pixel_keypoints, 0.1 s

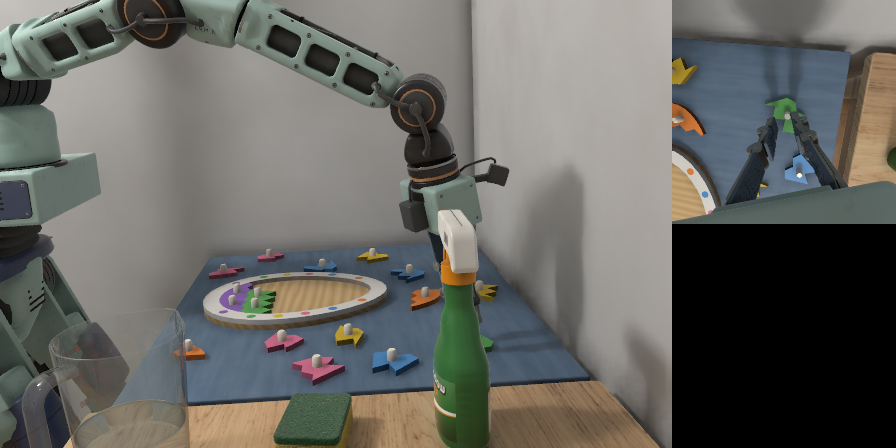R 170 111 908, 24 93 29, 36 19 -91, 25. Base. Camera 373, -6 -98 -21

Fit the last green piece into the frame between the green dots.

R612502497622617496639632496 B500500500
